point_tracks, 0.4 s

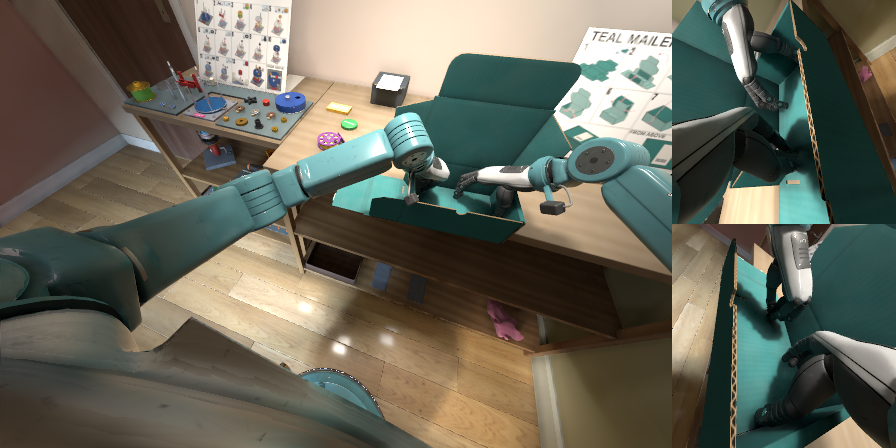R 338 -44 544, 0 58 81, -57 -67 47, 81, tips 18 -1 124, 21 94 125, 5 95 124. L 207 -87 572, -8 30 95, -96 22 -15, 0, tips 13 -36 124, 19 -50 125, 5 -50 124. Base. Camera 1231, 0 -59 -81
0: (504.9, 166.0, 0.446)
1: (492.8, 218.6, 0.520)
2: (457.0, 192.3, 0.568)
3: (0.018, -0.001, 0.124)
4: (0.021, 0.094, 0.125)
5: (0.005, 0.095, 0.124)
10: (441.2, 162.7, 0.458)
11: (412.5, 189.6, 0.570)
12: (419.7, 188.1, 0.573)
13: (0.013, -0.036, 0.124)
14: (0.019, -0.050, 0.125)
15: (0.005, -0.050, 0.124)
base: (0.000, 0.000, 0.000)

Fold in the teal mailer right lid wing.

0: (503.8, 172.4, 0.457)
1: (492.0, 223.1, 0.531)
2: (457.2, 197.1, 0.579)
3: (0.010, -0.001, 0.124)
5: (0.004, 0.093, 0.125)
10: (434.0, 154.7, 0.448)
11: (408.3, 185.7, 0.560)
12: (418.7, 183.4, 0.562)
13: (0.013, -0.030, 0.124)
14: (0.019, -0.057, 0.125)
15: (0.005, -0.056, 0.124)
